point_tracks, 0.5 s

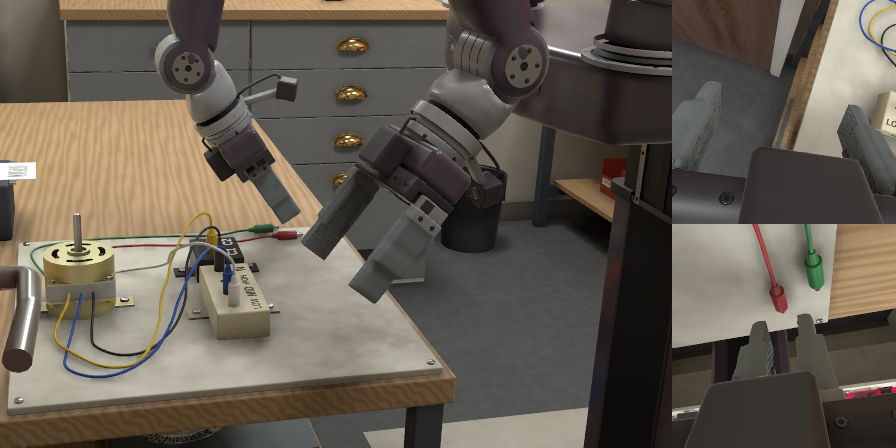R -67 -22 1292, 51 75 42, -25 -33 91, 22. L 7 32 881, -61 79 0, -41 -32 85, 94. Base. Camera 459, 4 -94 -33
0: (231.2, 130.9, 1.242)
1: (286.3, 210.8, 1.273)
2: (279.6, 200.3, 1.311)
10: (427.5, 151.3, 0.880)
11: (317.1, 238.4, 0.929)
12: (371.7, 284.8, 0.832)
base: (0.000, 0.000, 0.000)

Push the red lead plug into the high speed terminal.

0: (231.5, 131.3, 1.241)
1: (286.3, 211.4, 1.272)
2: (279.5, 200.8, 1.310)
10: (428.3, 151.3, 0.880)
11: (317.8, 238.3, 0.929)
12: (372.5, 284.7, 0.832)
